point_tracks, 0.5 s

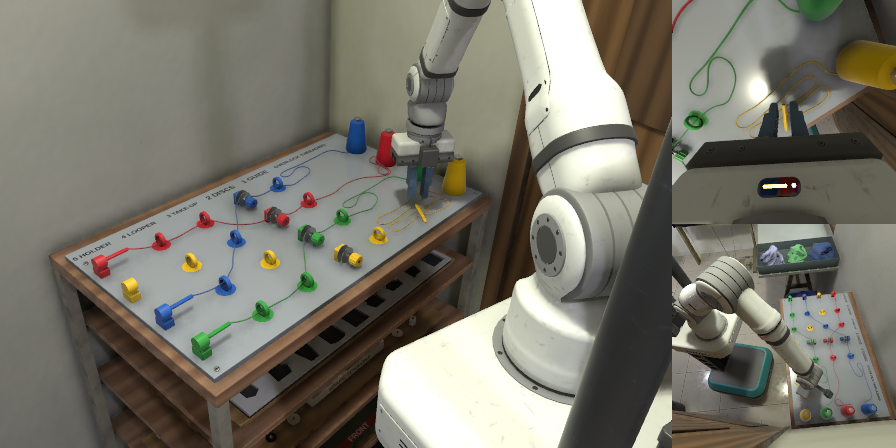R 161 -63 1221, -2 83 55, 98 -10 19, 16. Base. Camera 649, 2 -84 -55
0: (422.9, 135.2, 1.155)
1: (408.1, 191.6, 1.217)
2: (425.3, 190.0, 1.224)
base: (0.000, 0.000, 0.000)

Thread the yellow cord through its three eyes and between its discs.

0: (421.0, 145.0, 1.166)
1: (406.4, 200.4, 1.229)
2: (423.4, 198.7, 1.236)
